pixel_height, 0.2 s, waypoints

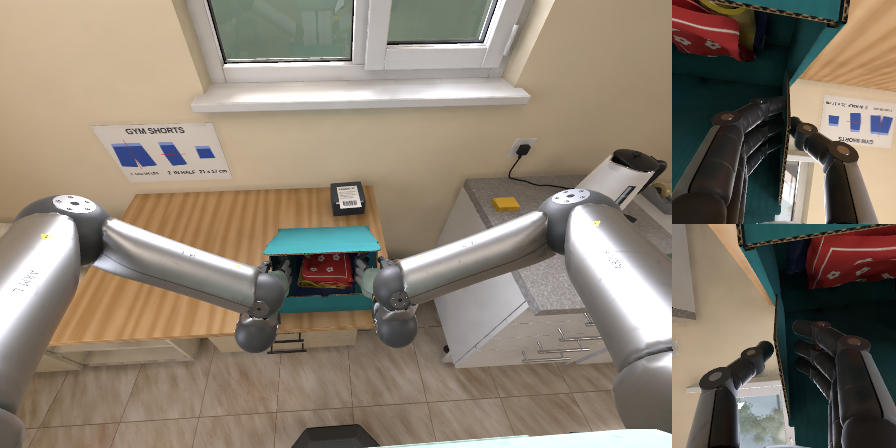R 98 598 401, -4 45 89, -100 -4 -3, 20, tips 0 -20 145, 23 18 147, 0 17 147, -23 18 147. L -159 604 400, -6 42 90, -99 5 -9, 0, tips 0 10 144, 23 -6 146, 0 -6 146, -23 -7 146. Base. Camera 769, 0 75 66, 100 0 0

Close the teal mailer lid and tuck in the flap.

R374264178495498499504t500499500i500501500m500502500r500501500 L274262165500500500500t500492496i500504498m500504499r500505498 B500500500
